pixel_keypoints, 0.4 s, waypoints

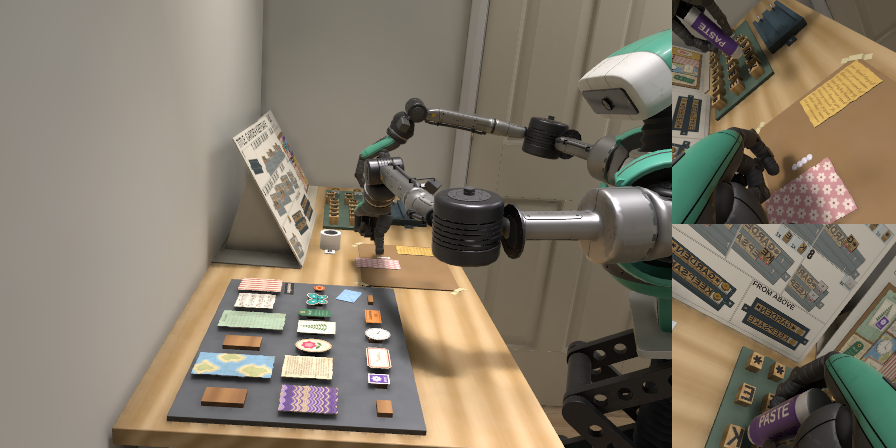R 99 -97 1508, 2 96 26, -97 -4 23, 25, tips 14 25 124, 24 65 125, 7 64 125, -10 43 56, -22 42 51. L 90 58 1255, -7 96 27, 2 27 -96, 30, tips 15 -16 108, 16 -78 108, 6 -43 74, -10 -40 65, -21 -39 59. Base. Camera 440, 6 -96 -28

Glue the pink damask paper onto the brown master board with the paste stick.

R537374500542443501532443499t501512497i498493498m500496498r500499500l500500500 L545460502541546499539533504t500503503i499497504m500500500r500500500l500500499
